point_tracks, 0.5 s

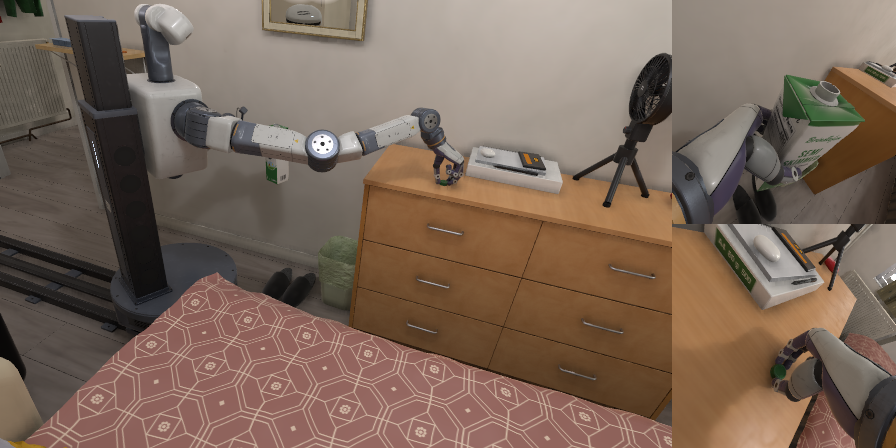R 353 -142 1298, -7 86 50, 100 4 6, 20, tips 15 26 125, 24 61 125, 6 61 125, -10 40 62, -21 40 56. L -235 -282 1602, 61 78 -14, -62 36 -70, 62, tips 14 -6 124, 21 -82 125, 4 -84 126, -12 -84 122, -27 -79 109. Base. Camera 1242, 7 -86 -50
0: (451.8, 143.7, 1.238)
1: (437.9, 179.0, 1.297)
2: (450.0, 179.6, 1.299)
3: (0.015, 0.026, 0.125)
4: (0.024, 0.061, 0.125)
5: (0.006, 0.061, 0.125)
6: (-0.010, 0.040, 0.062)
7: (-0.021, 0.040, 0.056)
10: (258.7, 129.9, 1.619)
11: (268.7, 154.8, 1.573)
12: (283.4, 150.0, 1.631)
13: (0.014, -0.006, 0.124)
14: (0.021, -0.082, 0.125)
15: (0.004, -0.084, 0.126)
16: (-0.012, -0.084, 0.122)
17: (-0.027, -0.079, 0.109)
base: (0.000, 0.000, 0.000)

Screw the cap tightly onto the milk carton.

0: (451.7, 139.6, 1.234)
1: (440.1, 175.4, 1.293)
2: (447.7, 175.8, 1.294)
3: (0.017, 0.045, 0.120)
4: (0.022, 0.052, 0.123)
5: (0.006, 0.055, 0.122)
6: (-0.010, 0.041, 0.057)
7: (-0.021, 0.041, 0.052)
10: (262.6, 133.4, 1.625)
11: (272.5, 158.1, 1.581)
12: (285.3, 154.3, 1.626)
13: (0.015, -0.036, 0.120)
14: (0.020, -0.066, 0.123)
15: (0.004, -0.075, 0.124)
16: (-0.013, -0.079, 0.122)
